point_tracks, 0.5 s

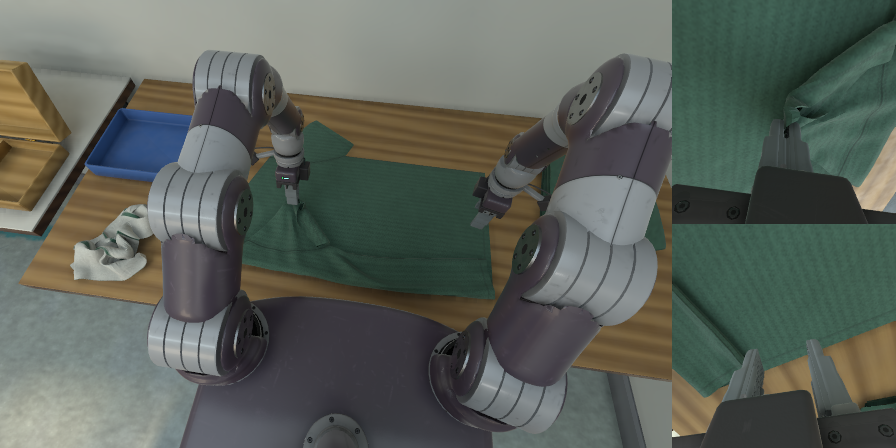R 348 -22 787, 0 47 88, 39 -81 43, 43. L -113 -67 859, -3 68 74, -13 73 -67, 3. Base. Head 8 62. Camera 786, 0 -47 -88
0: (501.6, 185.4, 0.681)
1: (476.6, 224.5, 0.774)
2: (481.9, 203.6, 0.801)
10: (288.8, 160.1, 0.771)
11: (291.1, 200.4, 0.852)
12: (293.0, 194.5, 0.867)
base: (0.000, 0.000, 0.000)
head: (0.141, 1.082)

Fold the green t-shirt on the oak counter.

0: (501.6, 185.3, 0.682)
1: (476.6, 224.4, 0.774)
2: (481.8, 203.5, 0.801)
10: (289.9, 157.4, 0.811)
11: (291.2, 198.2, 0.884)
12: (293.2, 192.8, 0.901)
